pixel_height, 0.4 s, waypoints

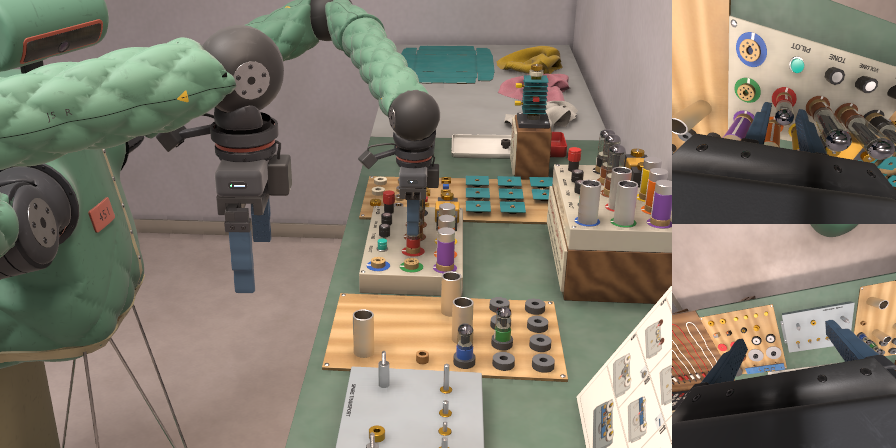R -103 446 879, 0 100 0, 7 0 100, 110. L 122 701 1492, 0 100 1, 11 -1 99, 35. Base. Camera 793, -1 42 91, 100 3 0

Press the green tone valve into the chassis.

R252254347 L423202148500497500500 B500500500
